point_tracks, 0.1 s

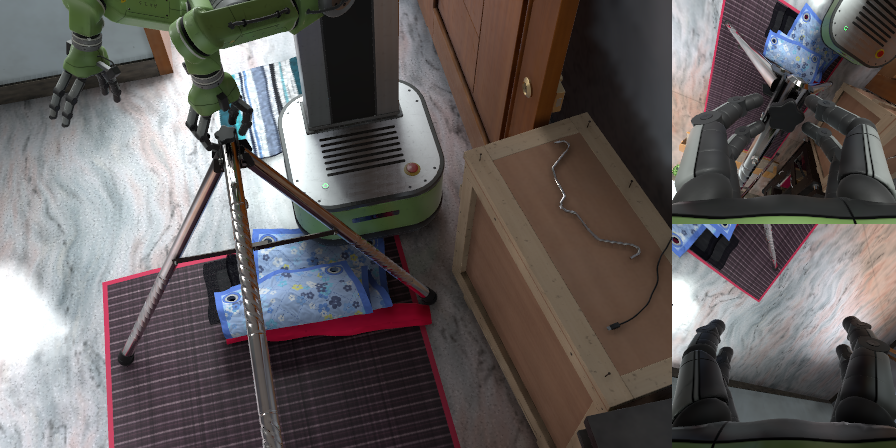R -545 -259 1711, -21 74 64, -53 46 -71, 126, tips 18 -74 147, 18 74 147, -18 74 147, -18 -74 147. L -223 -182 1559, 7 57 82, 80 -53 30, 45, tips 18 30 146, 18 -31 146, -18 -31 147, -18 31 146. Camera 2064, -6 -55 -84
0: (85.8, 56.0, 1.635)
1: (109.7, 92.8, 1.763)
2: (59.0, 116.4, 1.659)
3: (0.018, -0.074, 0.147)
4: (0.018, 0.074, 0.147)
5: (-0.018, 0.074, 0.147)
6: (-0.018, -0.074, 0.147)
10: (210.8, 88.6, 1.461)
11: (236.5, 123.5, 1.569)
12: (208.9, 139.5, 1.549)
13: (0.018, 0.030, 0.146)
14: (0.018, -0.031, 0.146)
15: (-0.018, -0.031, 0.147)
16: (-0.018, 0.031, 0.146)

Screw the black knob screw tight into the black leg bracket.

0: (85.8, 56.0, 1.635)
1: (109.8, 92.8, 1.763)
2: (59.0, 116.4, 1.659)
10: (210.6, 88.2, 1.461)
11: (228.5, 122.7, 1.571)
12: (216.5, 140.0, 1.547)
13: (0.018, 0.020, 0.146)
14: (0.018, -0.021, 0.146)
15: (-0.018, -0.020, 0.147)
16: (-0.018, 0.021, 0.146)
